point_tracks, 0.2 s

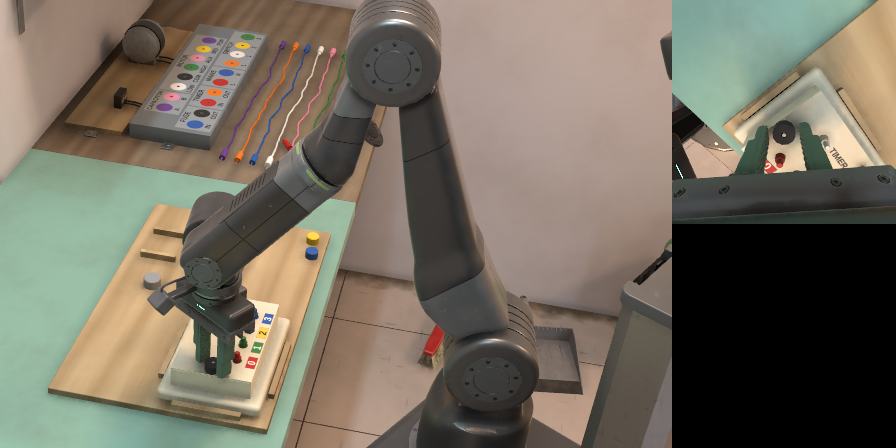R -171 190 1530, -8 83 56, -72 -43 54, 33. Base. Camera 1107, 8 -83 -56
0: (214.2, 290.9, 1.463)
1: (225.2, 368.7, 1.516)
2: (199.9, 349.6, 1.544)
base: (0.000, 0.000, 0.000)

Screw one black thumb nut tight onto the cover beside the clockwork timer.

0: (214.6, 290.5, 1.463)
1: (226.2, 368.0, 1.516)
2: (199.8, 349.5, 1.544)
